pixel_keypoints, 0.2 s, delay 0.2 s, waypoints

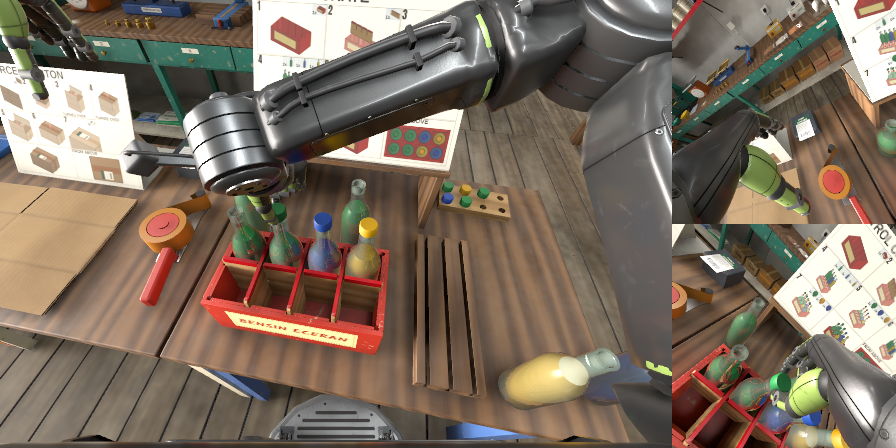R -97 -24 453, 0 62 79, 0 -79 62, 12, tips 15 29 124, 16 66 125, 7 45 63, -10 43 56, -22 42 51. L -385 -219 406, 0 62 78, 1 78 -62, 96, tips 15 12 123, 21 -106 124, 4 -106 125, -13 -107 122, -28 -104 102. Base. Head 0 52. Camera 600, 0 -62 -79

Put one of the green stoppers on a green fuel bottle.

R423386508437486515439471499t500503499i500497499m500500500r500500500l500500500 L150118500204298501252244500 B500500500 E496496
